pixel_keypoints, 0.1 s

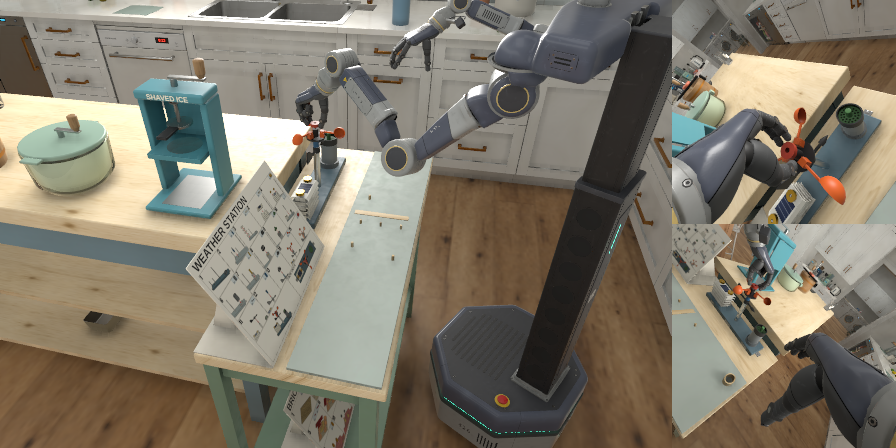R 247 -516 1630, -15 81 57, -97 0 -25, 96, tips 15 -12 123, 21 106 124, 4 106 125, -13 107 122, -28 104 102. L -63 -303 1484, 2 79 61, 80 35 -49, 31, tips 15 -25 124, 24 -71 125, 6 -70 124, -10 -41 58, -22 -40 53. Base. Camera 1705, -2 -80 -61

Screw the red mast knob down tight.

R583208500 L476290501488349506469347496t500500500i500500500m500499501r500500504l500501504 B500500500
